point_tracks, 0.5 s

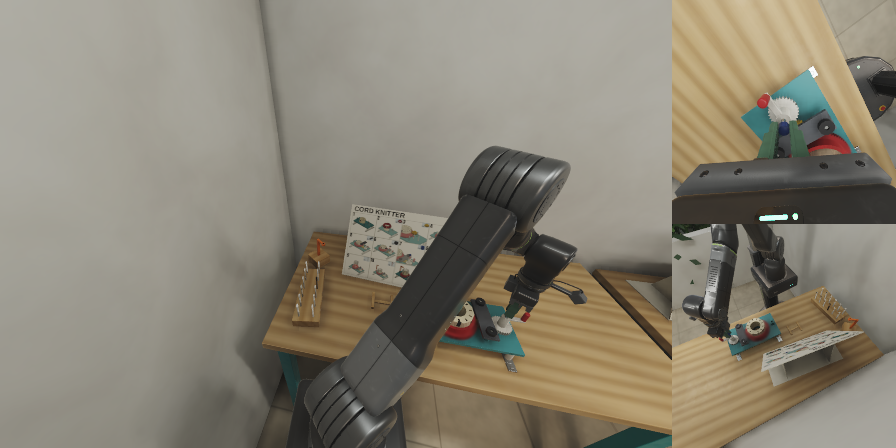R 516 257 679, 0 82 57, -66 43 -62, 15. Base. Camera 1562, 0 -82 -57
0: (529.3, 282.7, 0.610)
1: (510.8, 306.2, 0.690)
2: (508.6, 314.0, 0.668)
base: (0.000, 0.000, 0.000)

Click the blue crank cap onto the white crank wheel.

0: (526.9, 286.3, 0.619)
1: (508.5, 310.7, 0.694)
2: (507.2, 315.2, 0.681)
